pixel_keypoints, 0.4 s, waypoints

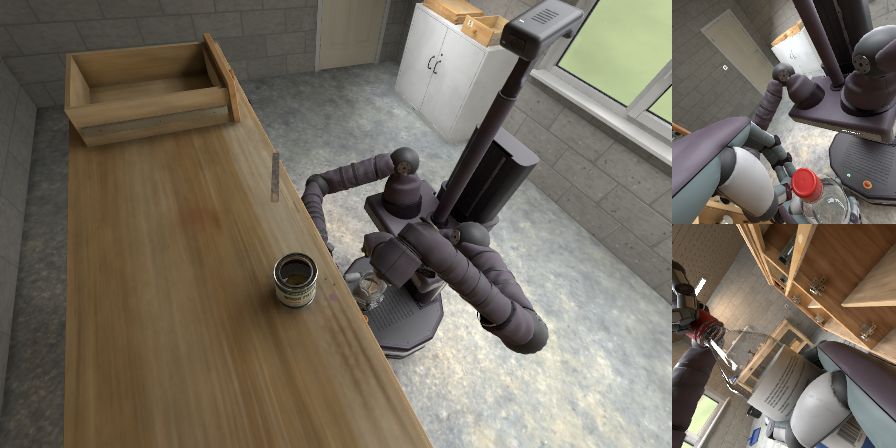R 133 201 963, 99 9 9, -2 80 -60, 24, tips 18 25 137, 20 68 139, 5 59 139, -13 64 135, -28 79 120. L 113 111 843, -10 55 83, -9 82 -56, 0, tips 12 -41 135, 22 -49 138, 7 -50 138, -9 -37 58, -23 -36 52. Camera 973, 10 -61 -79

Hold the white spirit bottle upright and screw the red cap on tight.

R503591500541589495542602504t500521495i500481496m500499499r500498500l500498500 L553518475544573458542536496t504535503i501472502m499471502r500503510l501503508
